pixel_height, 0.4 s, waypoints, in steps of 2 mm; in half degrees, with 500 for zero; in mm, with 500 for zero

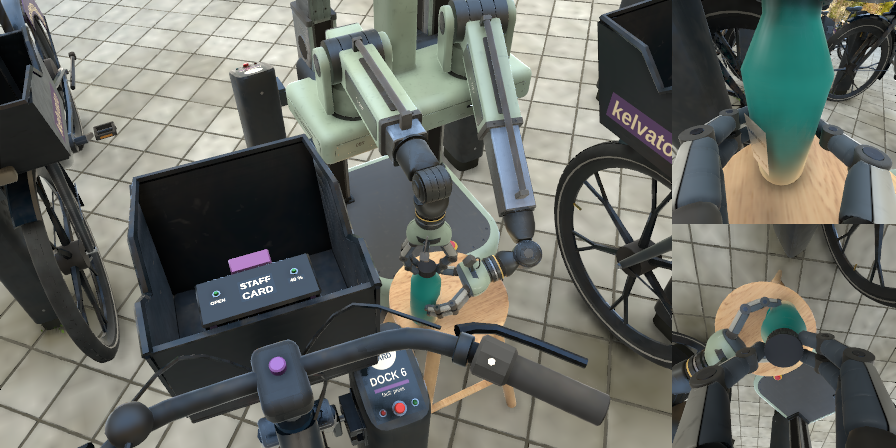R 122 999 785, 0 100 0, -98 0 18, 33, tips 0 -27 145, 12 23 146, -12 23 146. L 126 1110 785, -94 26 -23, -24 0 97, 59, tips 0 39 145, 12 -38 147, -12 -38 147. Camera 1639, -6 73 68, 100 8 0

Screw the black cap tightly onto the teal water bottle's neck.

R426265319500503500508t500496499i500505500m500504500 L426295264500498500486t500473494i500524495m500524495
